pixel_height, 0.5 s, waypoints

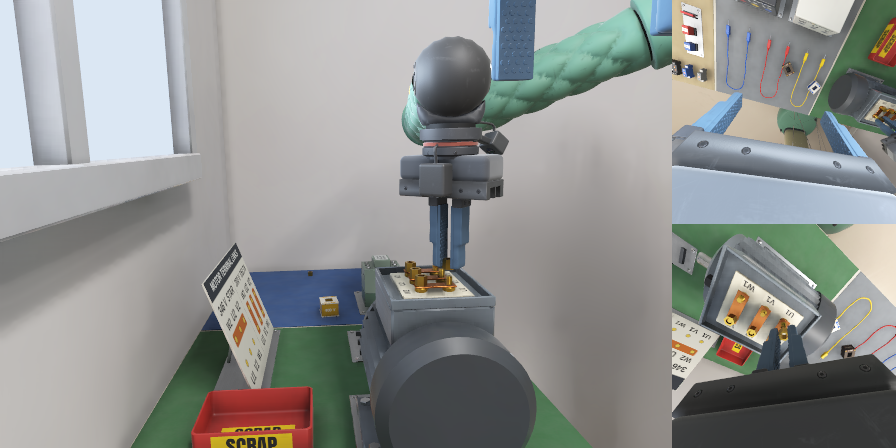R 132 140 580, 0 100 0, 77 0 -64, 12. L 104 -42 221, 0 100 0, -11 0 99, 110. Base. Camera 389, 0 16 99, 100 3 0

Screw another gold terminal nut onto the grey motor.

R449256249500500500488 L576033432500500500500 B500500500
